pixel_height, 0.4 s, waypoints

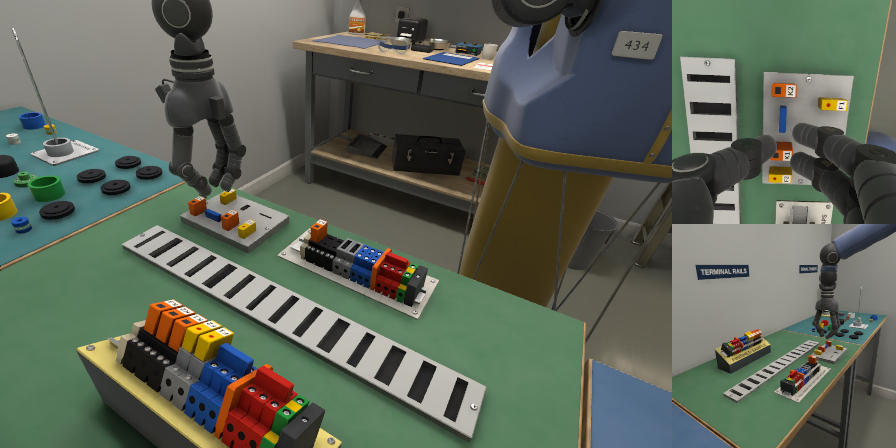R -202 319 586, 2 100 0, 53 -1 85, 13, tips 0 -19 177, 15 17 178, -15 17 178. Camera 418, 3 56 83, 100 -5 0

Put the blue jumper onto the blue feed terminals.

R211208039499497502501t500500500i500500500m500501500
